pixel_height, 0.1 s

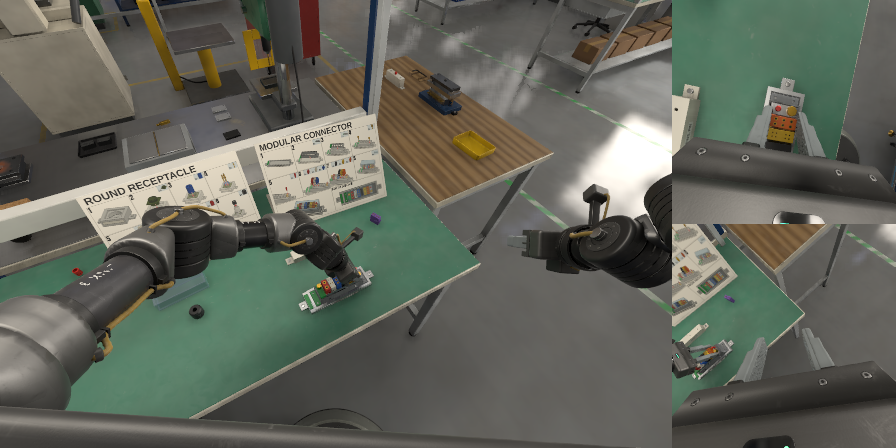R 383 487 336, 3 79 61, 100 0 -6, 50. L 50 759 419, 39 89 21, 46 1 -89, 33. Base. Head 3 52. Camera 828, 0 79 62, 100 0 0

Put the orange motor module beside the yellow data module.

R527241341 L352271068500500500517 B500500500
